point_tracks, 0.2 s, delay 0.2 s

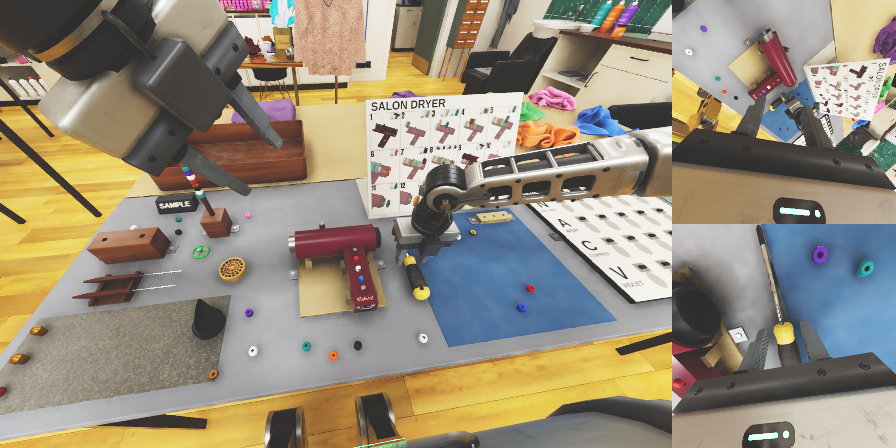R 174 79 517, 0 65 76, 100 -6 6, 45. L -85 -66 230, 30 30 91, 52 -85 10, 50. Base. Head -8 47. Camera 456, 0 -68 -73
0: (426.7, 223.6, 0.425)
1: (396.4, 258.1, 0.515)
2: (423.9, 256.2, 0.519)
10: (111.3, 36.6, 0.122)
11: (270.7, 132.0, 0.234)
12: (232.7, 187.4, 0.227)
base: (0.000, 0.000, 0.000)
head: (-0.135, 0.821)

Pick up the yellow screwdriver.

0: (425.9, 225.2, 0.429)
1: (395.9, 259.0, 0.519)
2: (423.2, 257.2, 0.522)
10: (111.3, 36.7, 0.122)
11: (270.8, 132.0, 0.234)
12: (232.8, 187.5, 0.227)
